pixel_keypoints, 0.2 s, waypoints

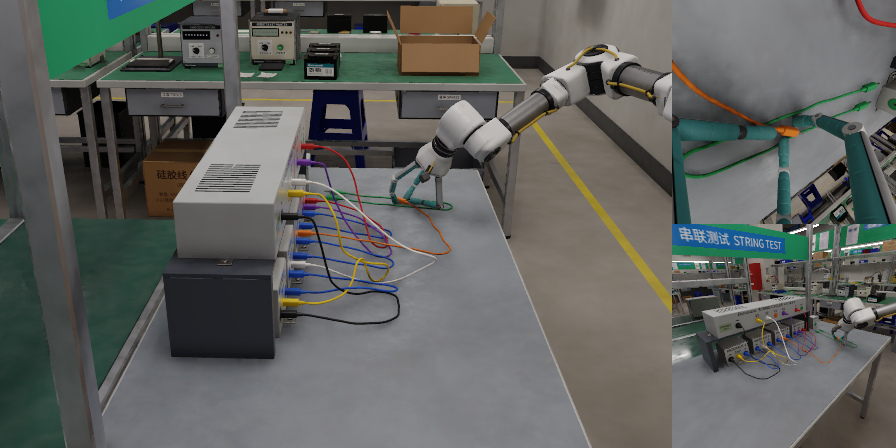R 169 -55 1824, -37 58 73, -52 -78 35, 24, tips 0 -16 168, 17 10 199, -17 10 200. Base. Camera 1460, 0 -92 -40

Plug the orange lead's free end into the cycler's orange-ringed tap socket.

R588420500568471502565461498t500500500i482489493m518489493 B500500500
